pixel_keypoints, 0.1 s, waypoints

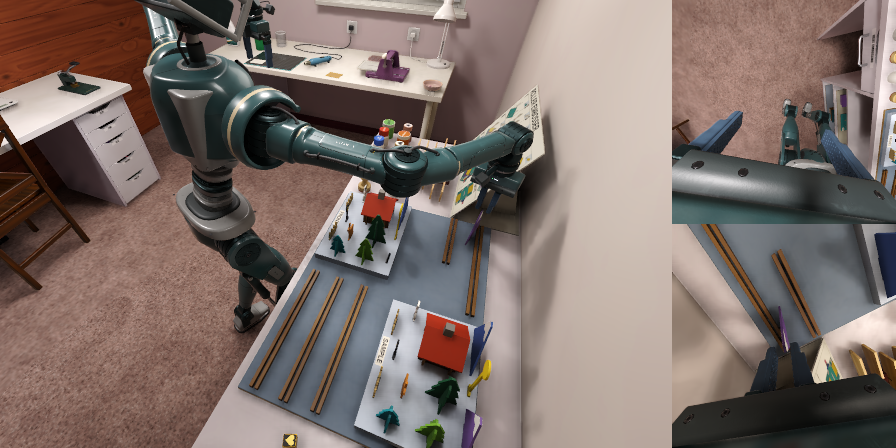R 408 -49 895, 0 71 71, -79 -44 43, 19. L -265 -571 1131, 0 70 71, 69 52 -51, 110. Base. Camera 1601, 0 -71 -71

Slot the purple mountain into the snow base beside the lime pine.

R656436534649491531635483530 B500500500
